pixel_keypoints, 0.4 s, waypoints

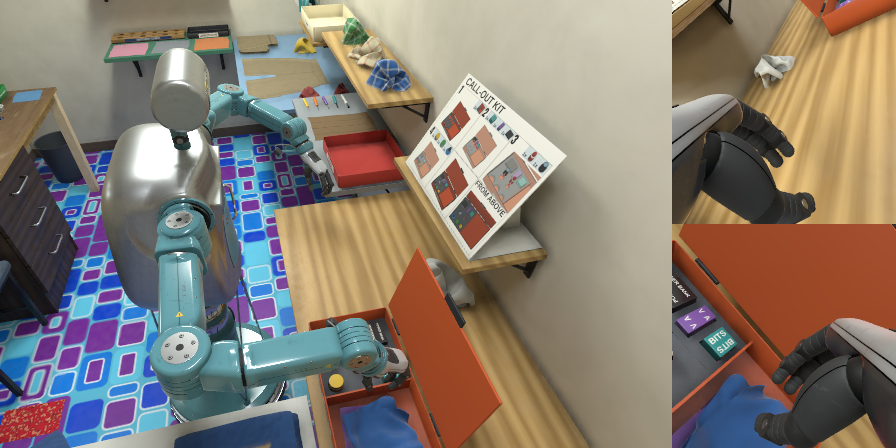R 93 337 889, -15 78 61, 92 -11 37, 32, tips 15 23 124, 21 70 125, 4 70 125. L -64 -118 1461, 3 83 56, -79 -32 51, 40, tips 15 -20 124, 21 -74 125, 4 -74 125. Base. Camera 1012, 0 -75 -66

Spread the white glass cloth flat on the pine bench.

R535586620520639623543631612t500500500i500501500m500501500 L479401500473444502489453498t500500500i500501500m500500500 B500500500
